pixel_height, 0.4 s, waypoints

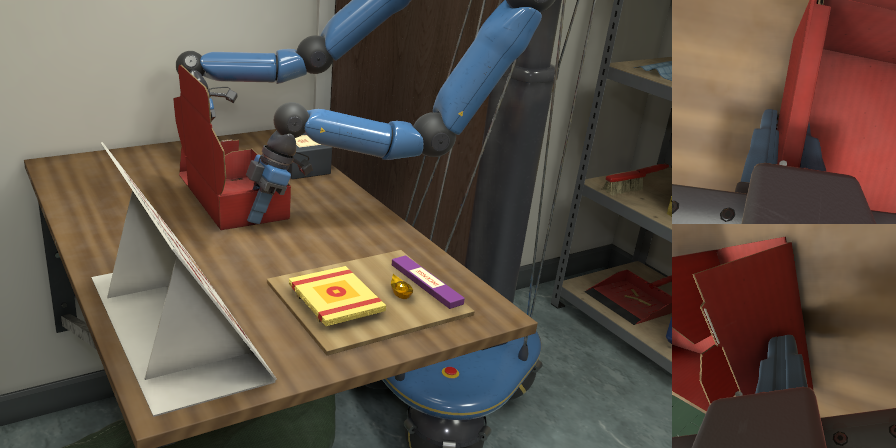R -287 690 1767, 25 83 -50, -37 56 74, 0. L -144 715 1465, -34 92 -17, -45 0 89, 13. Base. Camera 738, 2 44 90, 100 -5 0

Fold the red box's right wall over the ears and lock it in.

R206160017502500501501 L253220009501499499490 B500500500
